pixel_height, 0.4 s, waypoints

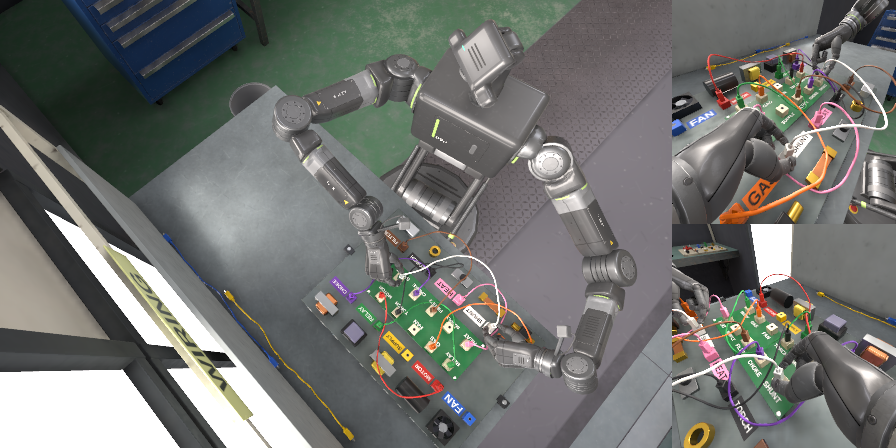R 164 1102 236, 57 81 -13, -24 1 -97, 7, tips 18 32 124, 16 63 125, 7 45 63, -10 43 56, -22 42 51. L 412 1112 94, -11 78 62, 98 -3 20, 10, tips 15 -29 124, 15 -65 125, 6 -44 70, -10 -40 65, -22 -40 57. Base. Camera 1169, -1 94 33, 100 1 0

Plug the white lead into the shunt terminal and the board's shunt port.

R400274080509500538503t498498500i499501500m499500508r500496508l501497508 L494325071457500493500t500500500i500500500m500500503r500500501l500500501 B500500500
